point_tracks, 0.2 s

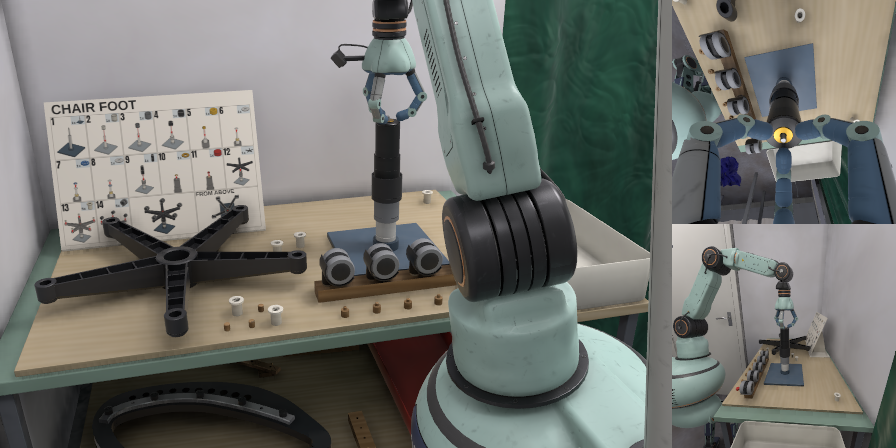R 96 -191 1177, 2 92 40, 46 -36 81, 28, tips 0 -22 132, 19 11 132, -19 11 132. Base. Camera 581, -2 -92 -40
0: (388.0, 53.2, 1.129)
1: (381.9, 122.8, 1.157)
2: (392.2, 116.7, 1.196)
3: (0.000, -0.022, 0.132)
4: (0.019, 0.011, 0.132)
5: (-0.019, 0.011, 0.132)
base: (0.000, 0.000, 0.000)

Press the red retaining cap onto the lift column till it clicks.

0: (388.5, 44.9, 1.123)
1: (382.3, 114.9, 1.151)
2: (392.7, 109.2, 1.190)
4: (0.020, 0.011, 0.132)
5: (-0.020, 0.011, 0.132)
